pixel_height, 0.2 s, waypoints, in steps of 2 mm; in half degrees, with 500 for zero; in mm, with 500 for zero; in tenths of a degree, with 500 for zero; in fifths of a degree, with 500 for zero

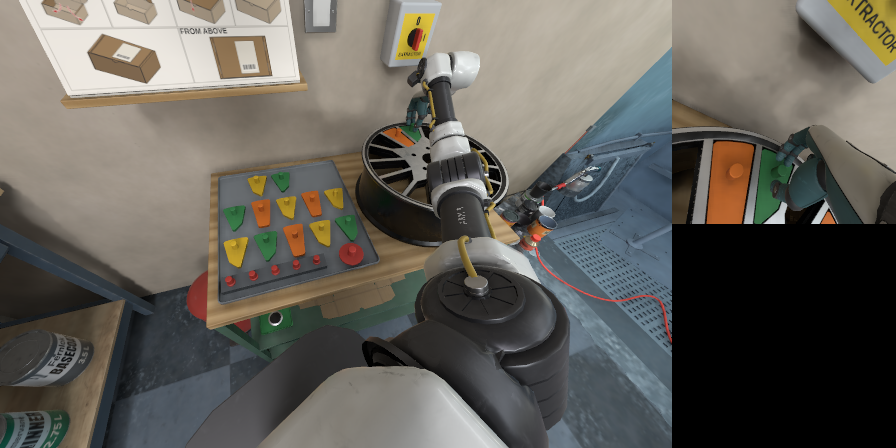R 285 390 731, 0 100 0, -11 0 99, 26, tips 15 26 124, 24 67 125, 7 68 125, -10 40 66, -21 38 58. Base. Head -40 49. Camera 1371, 4 80 60, 100 -5 0

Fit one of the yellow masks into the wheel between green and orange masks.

R415117504500499500501t500500500i500500500m500500500r500500500l500501501 B500500500 E500500
